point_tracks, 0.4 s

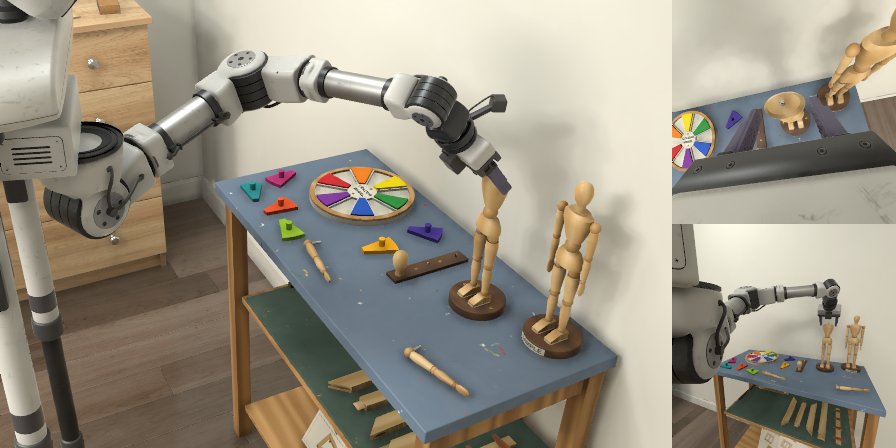R 271 -83 1483, 54 49 69, 48 49 -73, 69. Base. Camera 993, 4 -85 -53
0: (459.1, 137.5, 1.401)
1: (473.6, 164.7, 1.516)
2: (504.8, 187.2, 1.451)
base: (0.000, 0.000, 0.000)

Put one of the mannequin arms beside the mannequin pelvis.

0: (443.2, 127.3, 1.389)
1: (459.4, 163.2, 1.493)
2: (482.1, 174.6, 1.452)
